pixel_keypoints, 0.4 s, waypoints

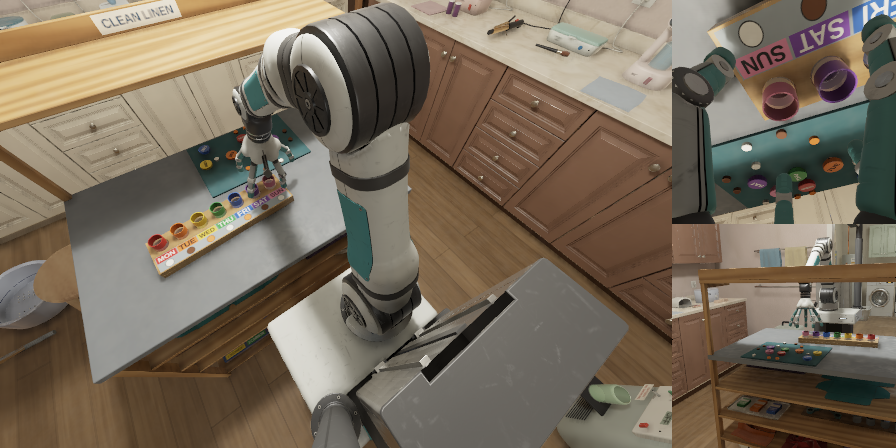R -219 -167 776, -15 41 90, -79 -60 14, 130, tips 0 -73 151, 92 -30 144, 43 60 151, -42 58 151, -88 -29 145. Base. Camera 676, 0 -52 -85

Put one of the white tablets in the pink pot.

R424378500450443497408394502t500482496i521493485m510513496r489515496l475492484
